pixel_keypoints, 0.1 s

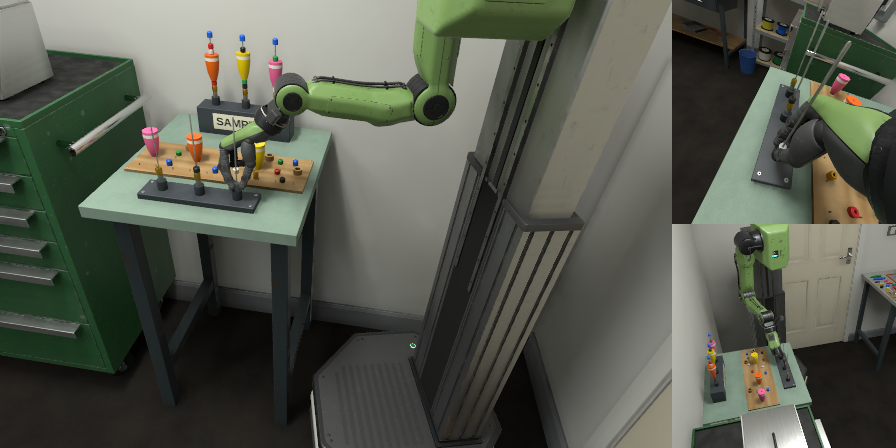R -211 -88 950, -10 93 35, -96 -18 21, 6, tips 14 36 125, 24 55 126, 7 58 125, -10 41 63. Base. Camera 548, 7 -81 -59

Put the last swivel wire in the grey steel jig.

R402354501408440501395437502t500498500i500502500m500503500r500499501 B500500500
